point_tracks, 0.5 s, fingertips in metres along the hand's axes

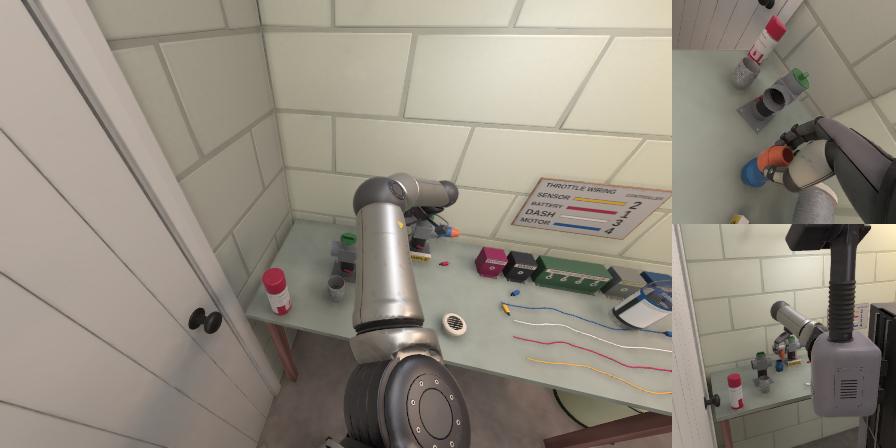R 180 53 736, -1 77 64, -98 -12 13, 26, tips 13 20 104, 18 58 105, 3 59 105, -11 51 102. Base. Head -57 41. Camera 641, 0 -75 -66
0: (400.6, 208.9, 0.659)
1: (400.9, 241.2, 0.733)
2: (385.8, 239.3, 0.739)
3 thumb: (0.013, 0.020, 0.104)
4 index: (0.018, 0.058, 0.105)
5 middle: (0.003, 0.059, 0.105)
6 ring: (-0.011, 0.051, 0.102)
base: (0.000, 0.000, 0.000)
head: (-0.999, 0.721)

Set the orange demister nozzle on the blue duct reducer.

0: (394.7, 209.3, 0.685)
1: (393.4, 239.2, 0.763)
2: (383.6, 238.7, 0.765)
3 thumb: (0.017, 0.054, 0.089)
4 index: (0.017, 0.037, 0.098)
5 middle: (0.004, 0.046, 0.100)
